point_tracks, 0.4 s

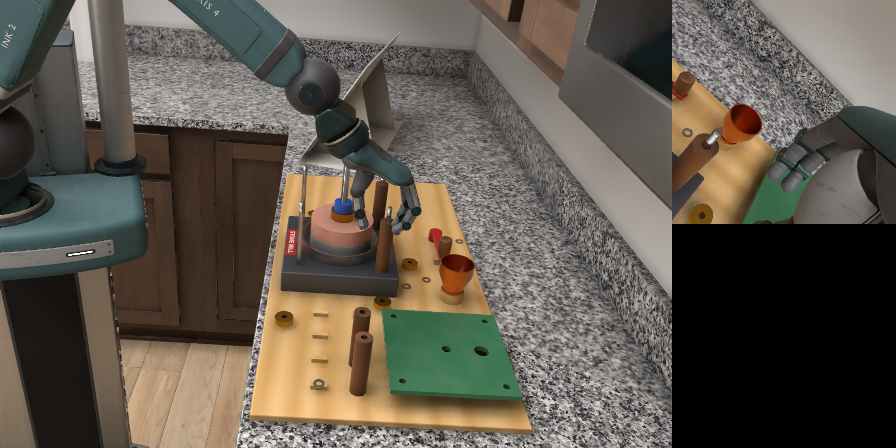R 68 -3 963, -7 88 48, 100 7 1, 35, tips 15 22 124, 24 72 126, 7 72 126. Base. Camera 1556, 8 -87 -49
0: (387.9, 147.8, 0.906)
1: (361.6, 219.8, 0.963)
2: (397.5, 222.3, 0.963)
3: (0.015, 0.022, 0.124)
4: (0.024, 0.072, 0.126)
5: (0.007, 0.072, 0.126)
base: (0.000, 0.000, 0.000)

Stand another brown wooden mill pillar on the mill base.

0: (371.7, 189.3, 0.842)
1: (344.4, 261.8, 0.903)
2: (382.2, 268.1, 0.896)
